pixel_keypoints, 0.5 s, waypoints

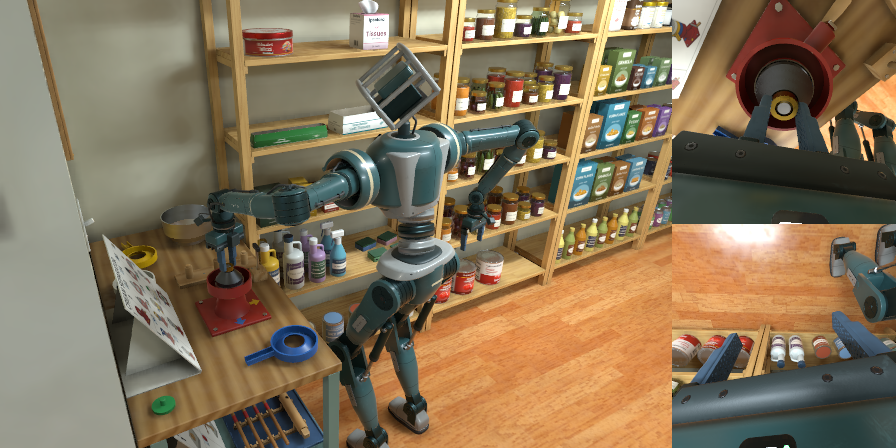R 555 77 2080, 0 90 44, -72 30 -62, 110. L -327 122 1533, -1 90 44, 56 -36 74, 30. Base. Camera 1751, 0 -89 -45

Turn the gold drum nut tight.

R637487500642519500624534501 L388506500399552503385565497 B499500500
